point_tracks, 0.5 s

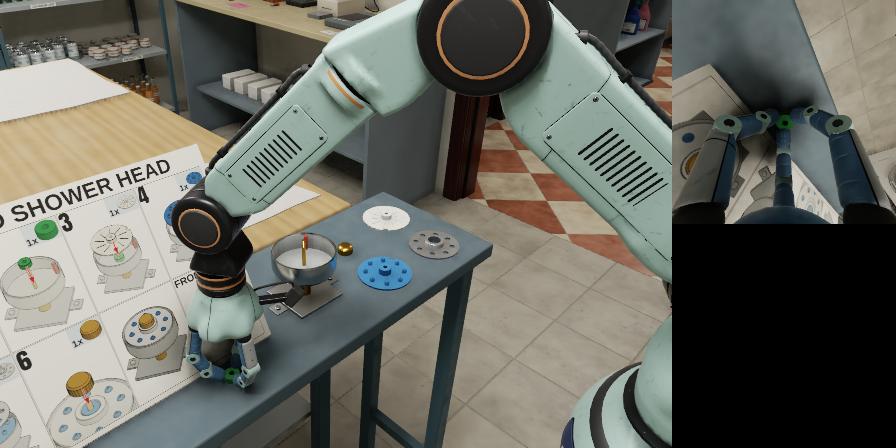R -143 200 766, -2 85 52, -28 50 -82, 16, tips 0 -15 145, 14 8 146, -14 8 146. Base. Camera 590, 1 -85 -53
0: (223.0, 301.2, 0.704)
1: (236.3, 360.3, 0.781)
2: (225.0, 378.9, 0.752)
3: (0.000, -0.015, 0.145)
4: (0.014, 0.008, 0.146)
5: (-0.014, 0.008, 0.146)
base: (0.000, 0.000, 0.000)

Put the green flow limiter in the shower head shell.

0: (239.4, 240.1, 0.706)
1: (247.4, 308.3, 0.777)
2: (244.1, 318.2, 0.760)
3: (0.000, -0.006, 0.141)
4: (0.002, 0.001, 0.139)
5: (-0.002, 0.001, 0.139)
